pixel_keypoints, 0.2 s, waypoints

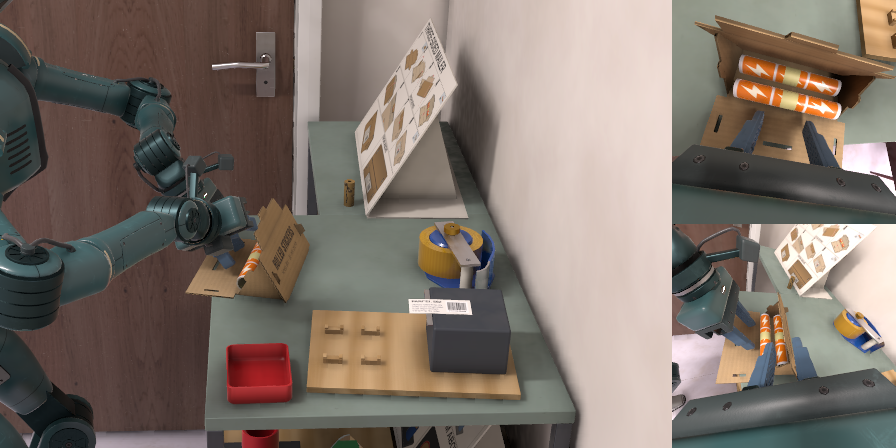R -148 6 1721, 38 6 92, 88 -35 -34, 24. L -176 47 1856, 56 78 28, -16 43 -89, 55. Base. Camera 904, 3 -89 -45

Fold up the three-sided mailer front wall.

R371499500397508500419495501 L353456500
